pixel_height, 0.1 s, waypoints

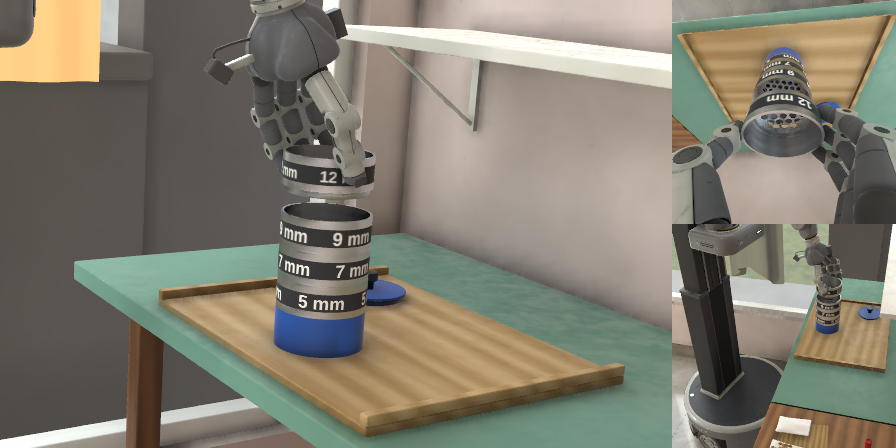R 3 198 1244, 34 92 18, -45 0 89, 98, tips 0 -63 176, 30 52 178, 0 58 178, -30 52 178. Camera 427, 2 22 98, 100 -7 0

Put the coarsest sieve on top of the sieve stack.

R327156229500500500484t500510500i500496500m500491500r500496500
